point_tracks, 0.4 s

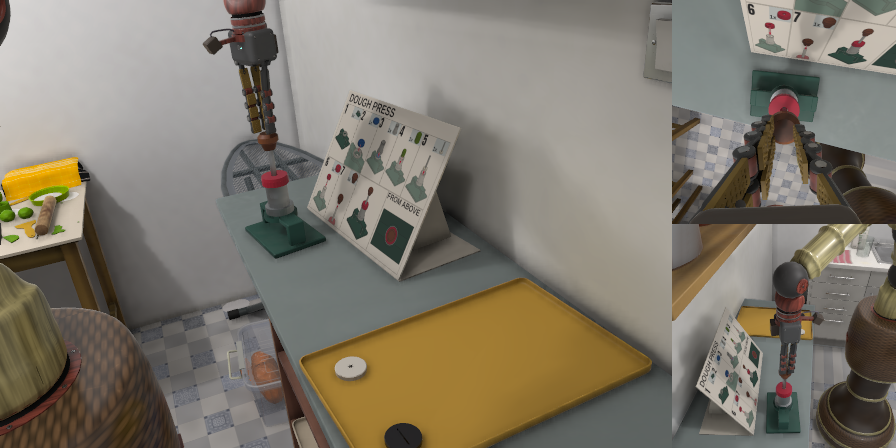R -141 -202 1190, 11 90 43, 61 28 -74, 22. Camera 574, -11 -89 -43
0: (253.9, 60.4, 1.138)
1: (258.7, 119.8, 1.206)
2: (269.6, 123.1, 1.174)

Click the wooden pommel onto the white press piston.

0: (253.9, 60.4, 1.138)
1: (261.5, 120.7, 1.197)
2: (266.8, 122.2, 1.182)
